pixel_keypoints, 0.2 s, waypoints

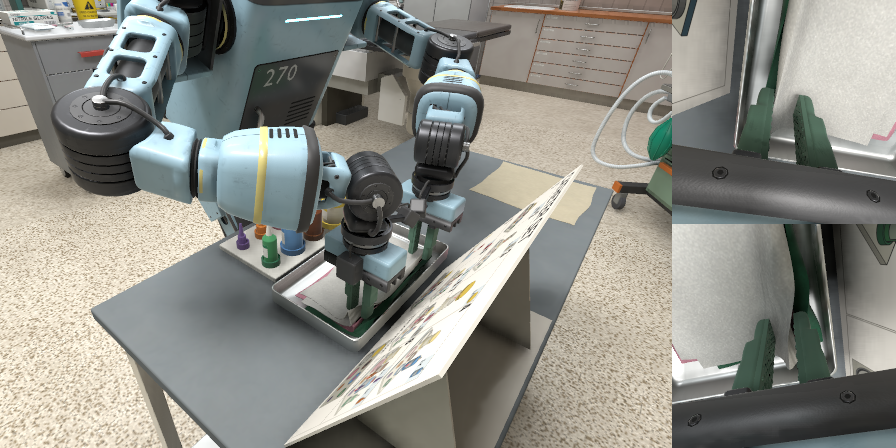R 37 126 614, -3 84 54, 78 36 -52, 18. L 158 47 739, -3 84 54, -78 -36 52, 18. Base. Camera 472, 3 -84 -54

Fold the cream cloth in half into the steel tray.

R531521488 L596447490 B500500500
